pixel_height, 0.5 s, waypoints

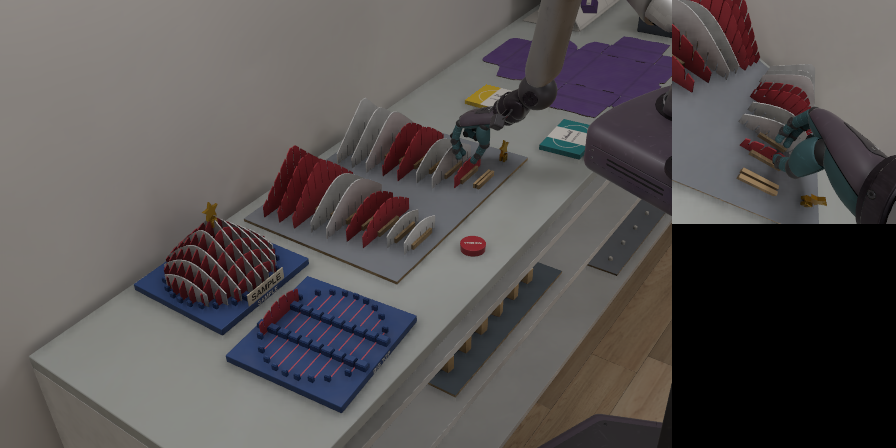R 226 934 1573, -13 99 10, -78 -17 60, 17, tips 15 31 125, 24 63 126, 6 63 125, -10 40 66, -21 39 59. Base. Camera 997, -4 57 82, 100 7 0

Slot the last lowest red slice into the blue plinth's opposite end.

R467161046500500500499t500500500i500500500m500500500r500500499l500500500 B500500500
